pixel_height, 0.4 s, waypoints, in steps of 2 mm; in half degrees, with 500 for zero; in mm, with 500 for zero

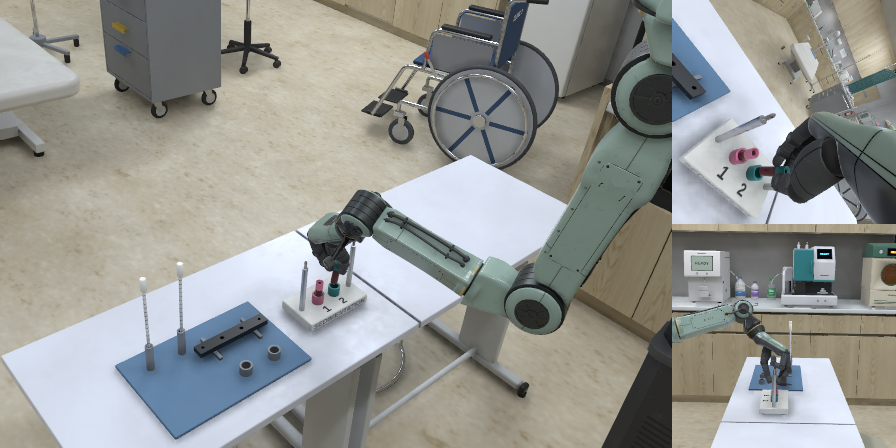R 85 903 1177, 29 93 23, -68 3 74, 9, tips 20 40 149, 31 68 150, 8 69 150, -13 50 71. Camera 1742, 5 56 83, 100 -9 0

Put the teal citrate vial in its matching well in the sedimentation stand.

R336266415501500499491t501505499i499497499m500499499r500500501
